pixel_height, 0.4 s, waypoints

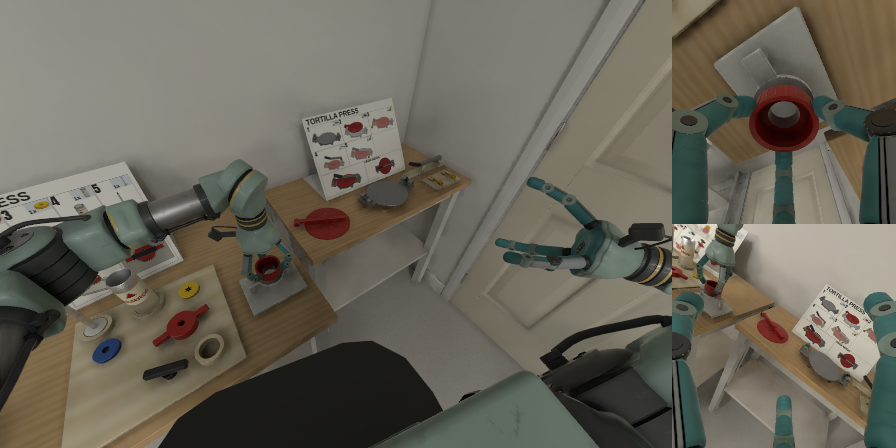R 322 305 306, -84 7 53, 54 4 84, 142, tips 0 -82 147, 71 41 147, -71 41 147. L -171 491 364, 0 100 0, -55 0 83, 56, tips 0 36 146, 31 -18 146, -31 -18 146. Base. Camera 575, 0 69 72, 100 0 0

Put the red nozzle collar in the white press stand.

R516228270500500500500 L267267075500500500475t500488496i483508495m517508495 B500500500
